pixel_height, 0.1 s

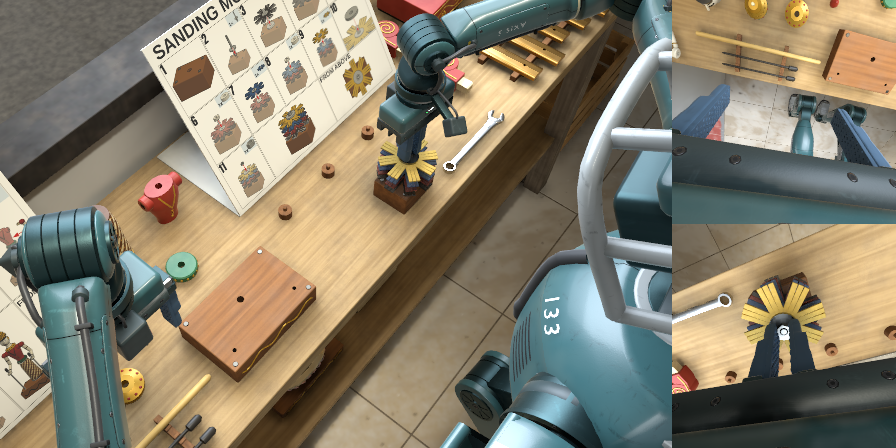R 125 848 707, 0 100 0, -72 0 -70, 12. L -203 699 302, 0 100 0, 63 0 78, 110. Base. Camera 952, 1 83 56, 100 -2 0

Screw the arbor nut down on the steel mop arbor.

R409148104500558499496 L127354254 B500500500
